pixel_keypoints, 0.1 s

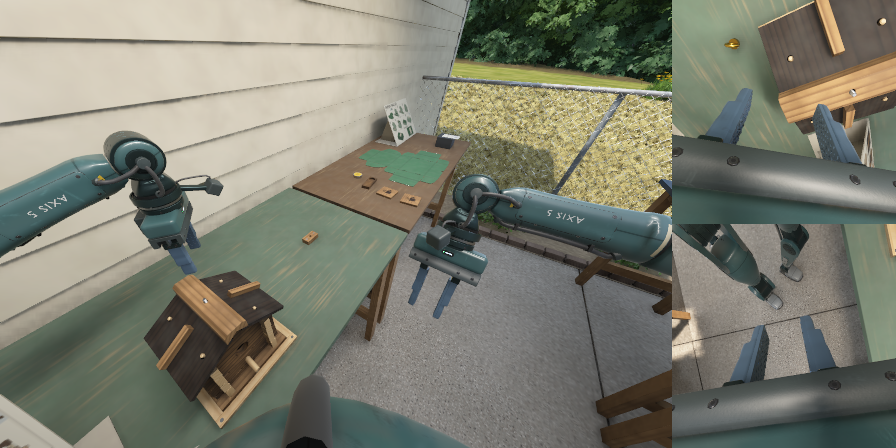R 164 147 411, -29 93 21, -81 -36 46, 34. L -296 63 459, 0 79 62, 35 58 -74, 64. Base. Head -5 38. Camera 593, 0 -79 -62

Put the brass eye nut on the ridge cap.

R614528500 L333469559364557565354524536
